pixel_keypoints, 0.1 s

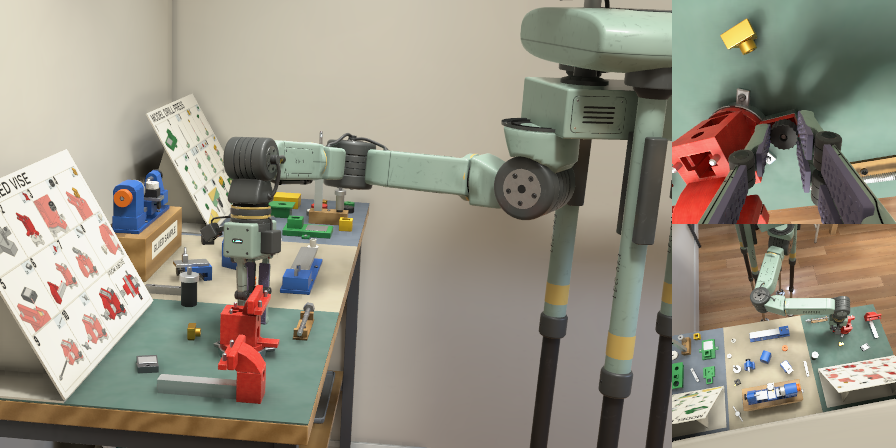R -137 142 1520, -2 99 10, 39 -9 92, 24. Base. Camera 1355, 4 -97 -24

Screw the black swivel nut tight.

R414520500402634505423630495 B500500500
